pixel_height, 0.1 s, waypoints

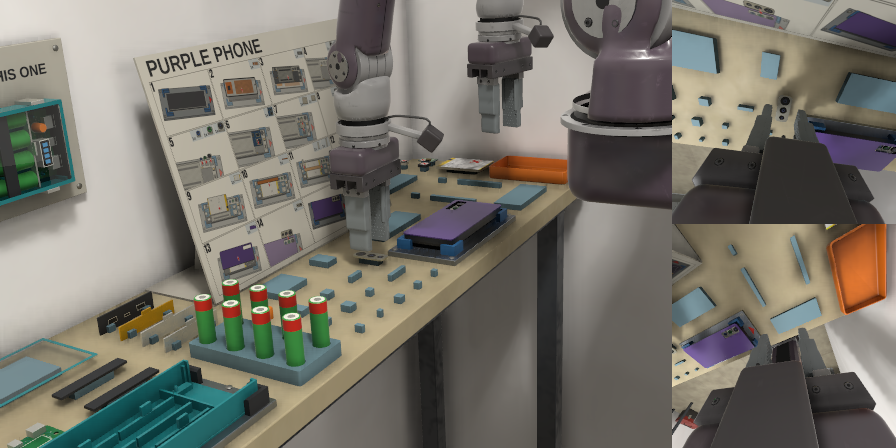R 233 267 1268, 1 100 0, 75 0 66, 40. L 18 355 1036, -1 100 0, 55 0 84, 34. Base. Camera 394, -2 31 95, 100 7 0

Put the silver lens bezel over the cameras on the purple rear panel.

R504118127500482500500 L368234039501500500500 B500500500
